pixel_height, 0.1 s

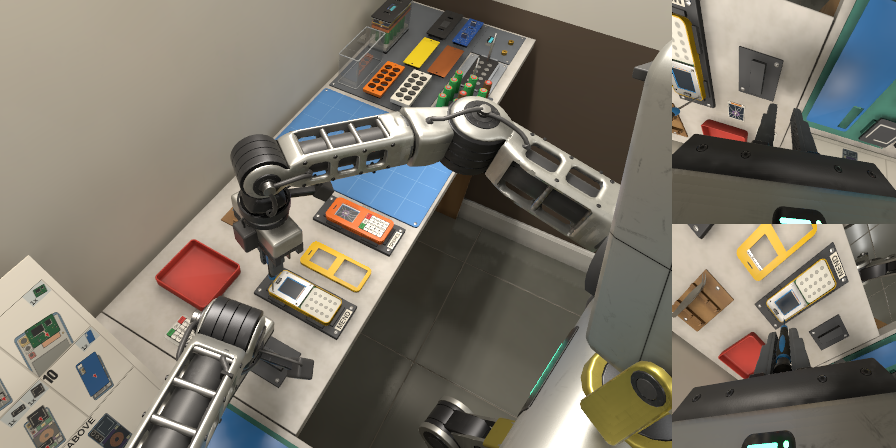R -80 652 428, 0 100 0, 61 0 -79, 16. L -118 698 273, -10 98 18, -47 11 -87, 20. Base. Camera 759, 2 79 61, 100 -3 0

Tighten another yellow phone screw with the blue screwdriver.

R271261106500500500484 L237368061 B500500500
